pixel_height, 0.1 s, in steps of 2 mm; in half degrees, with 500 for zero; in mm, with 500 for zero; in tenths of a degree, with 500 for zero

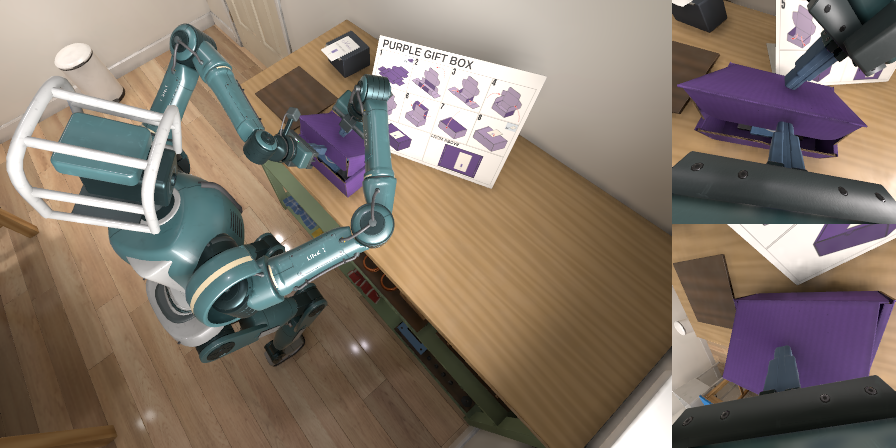R -56 726 652, -39 88 27, 68 47 -56, 0. L -121 733 599, 56 69 47, 65 0 -76, 0. Base. Camera 1698, -10 89 45, 99 11 0

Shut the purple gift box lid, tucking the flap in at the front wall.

R342134480499500500501 L319152477501499500501 B500500500
